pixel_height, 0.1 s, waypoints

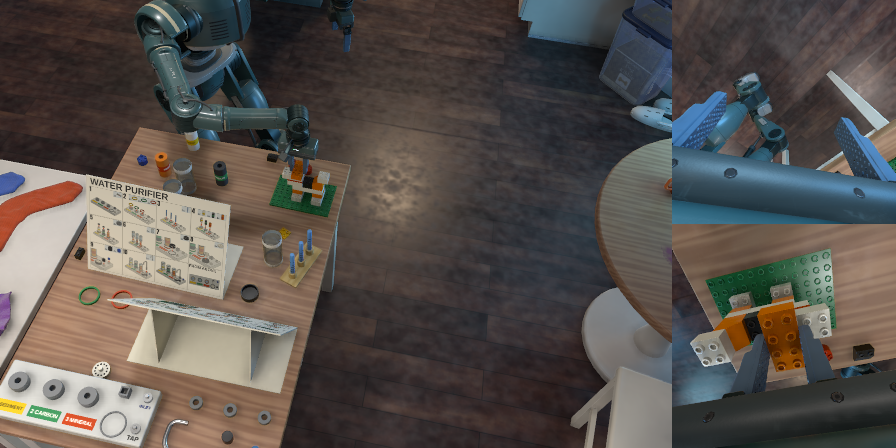R -60 1432 1241, 0 100 0, -97 0 22, 31. L 65 1325 1738, 0 100 0, 31 0 -95, 110. Base. Camera 1567, 3 81 59, 100 -4 0

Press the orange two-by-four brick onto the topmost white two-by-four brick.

R298169127500500500469 L339036243500499500500 B500500500
